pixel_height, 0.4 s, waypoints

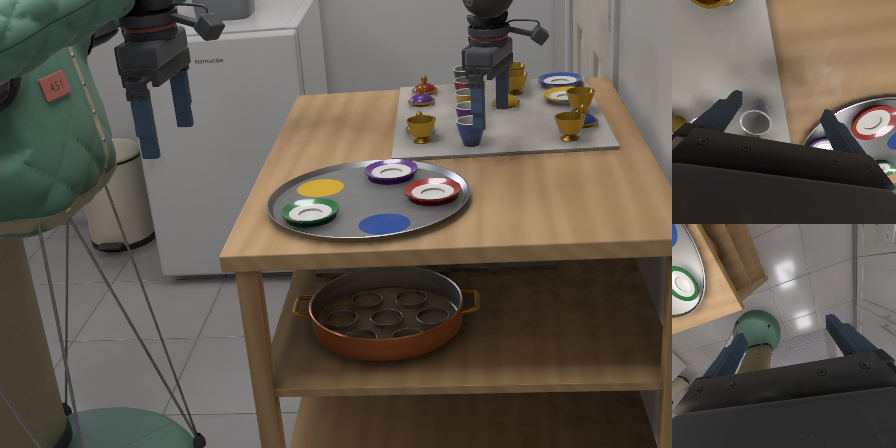R -243 352 1138, 0 100 0, -20 0 -98, 110. L 223 511 1603, 0 100 0, -46 -1 -89, 110. Base. Camera 594, -4 40 92, 100 9 0

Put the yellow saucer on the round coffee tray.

R167131243 L526087085500506500500 B500500500
